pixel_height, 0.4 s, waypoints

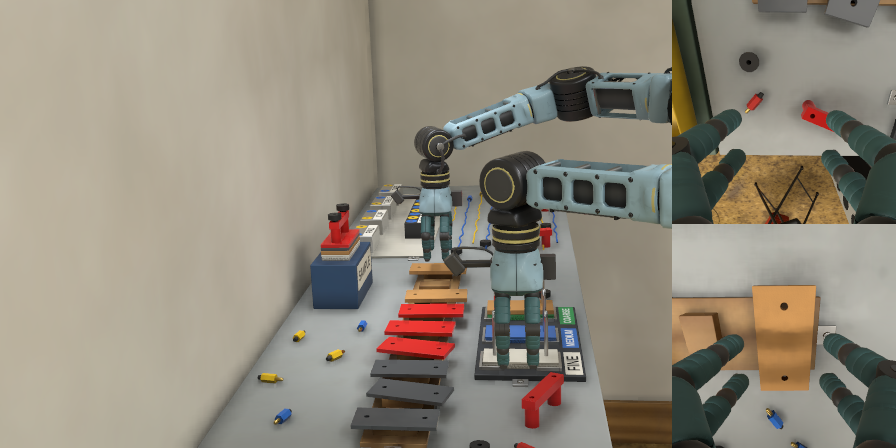R 178 528 1881, 0 100 0, 19 0 98, 61, tips 19 -38 131, 19 38 131, -19 38 131, -19 -38 131. L 210 463 1161, 0 100 0, 19 0 98, 65, tips 19 40 131, 19 -41 131, -19 -41 131, -19 40 131. Base. Camera 596, -2 24 97, 100 6 0

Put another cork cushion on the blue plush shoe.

R437265032500500500501t500500500m500500500r500500500 L517344133t500500500i500500500m500500500r500501500
